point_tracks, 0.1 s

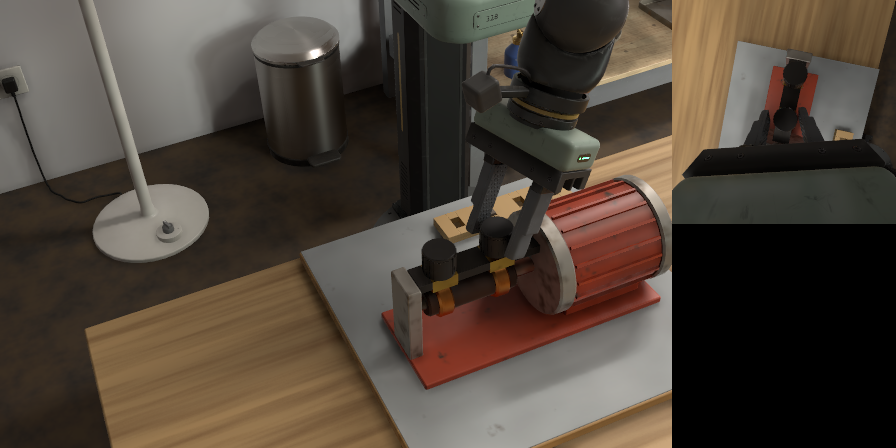R 156 9 838, -24 87 43, -62 -48 63, 41. Camera 706, -8 -75 -65
0: (539.0, 117.0, 0.787)
1: (520.4, 247.7, 0.819)
2: (474.1, 217.2, 0.857)

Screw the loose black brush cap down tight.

0: (516.0, 108.9, 0.798)
1: (526.6, 238.5, 0.826)
2: (465.4, 224.1, 0.849)
